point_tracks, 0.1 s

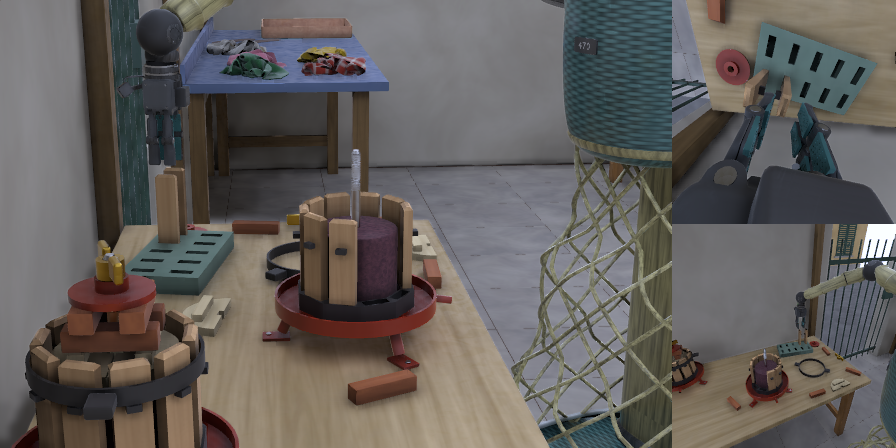R -329 -137 1926, 0 96 29, -13 29 -95, 34. Base. Camera 1363, 0 -96 -29
0: (161.7, 90.4, 1.891)
1: (168.8, 149.2, 1.951)
2: (160.6, 155.3, 1.900)
base: (0.000, 0.000, 0.000)

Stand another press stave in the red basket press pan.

0: (161.9, 95.5, 1.893)
1: (169.1, 154.0, 1.954)
2: (160.8, 160.3, 1.902)
